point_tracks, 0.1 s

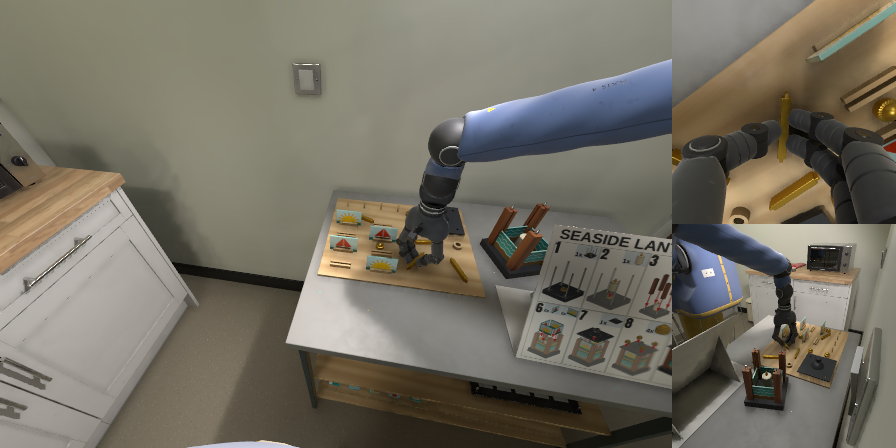R 231 97 753, 1 73 68, -69 -49 54, 5, tips 0 -14 176, 15 13 177, -15 13 178. Base. Camera 612, 0 -74 -68
0: (424.9, 226.4, 0.671)
1: (419.2, 259.1, 0.746)
2: (411.9, 254.3, 0.760)
3: (0.000, -0.014, 0.176)
4: (0.015, 0.013, 0.177)
5: (-0.015, 0.013, 0.178)
base: (0.000, 0.000, 0.000)

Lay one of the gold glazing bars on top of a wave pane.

0: (425.3, 225.8, 0.669)
1: (418.8, 258.1, 0.746)
2: (412.9, 254.3, 0.756)
3: (0.000, 0.003, 0.168)
4: (0.015, 0.000, 0.172)
5: (-0.015, -0.001, 0.172)
